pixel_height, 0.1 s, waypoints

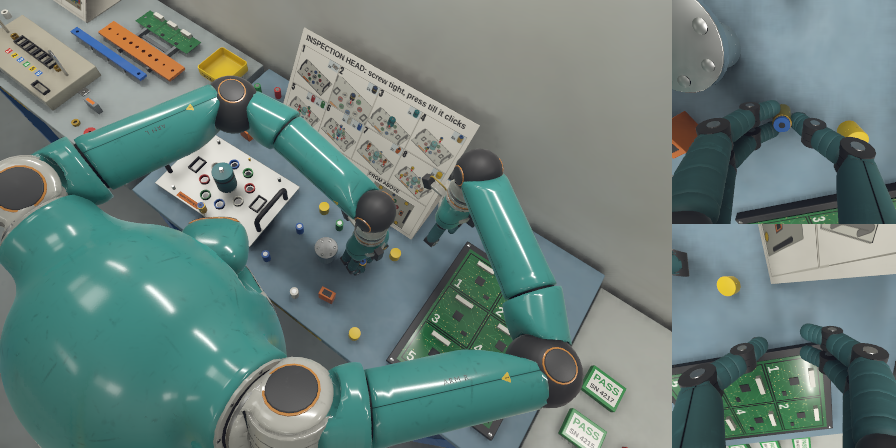R 238 798 363, 0 100 0, 71 0 71, 30, tips 0 -24 145, 12 23 147, -12 23 147. L 80 871 325, 0 100 -1, 85 1 52, 8, tips 0 14 146, 12 -12 147, -12 -11 147. Base. Camera 897, 2 90 43, 100 -2 0

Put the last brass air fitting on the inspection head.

R441231099499500501499t500501500i500500500m500500500 L363256042501502500492t500482492i500514494m500511495 B499500500
